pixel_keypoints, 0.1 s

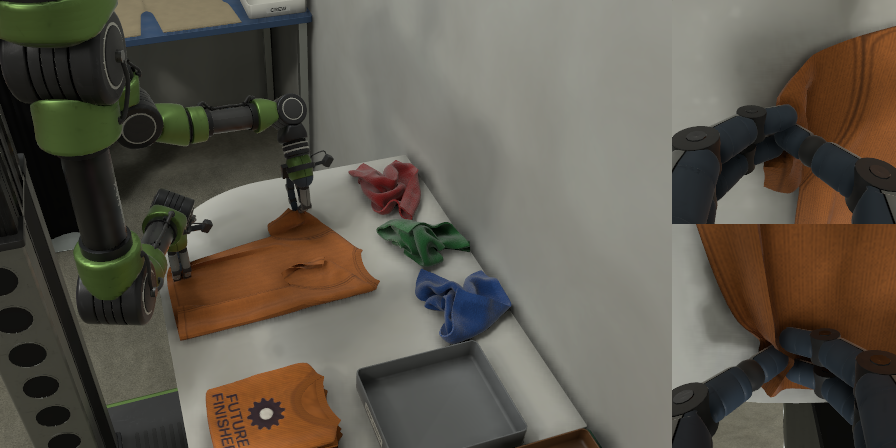R -345 105 1619, 1 77 64, 37 59 -72, 0, tips 0 -6 142, 12 6 144, -12 7 144. L -83 -39 1734, 0 76 65, 38 60 -70, 0, tips 0 3 141, 12 -1 143, -12 -7 145. Base. Camera 1152, 0 -76 -65

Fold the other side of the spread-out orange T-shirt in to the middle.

R335504497t500523485i500482490m500481490 L462413500t500479486i500514491m500520489 B500500500
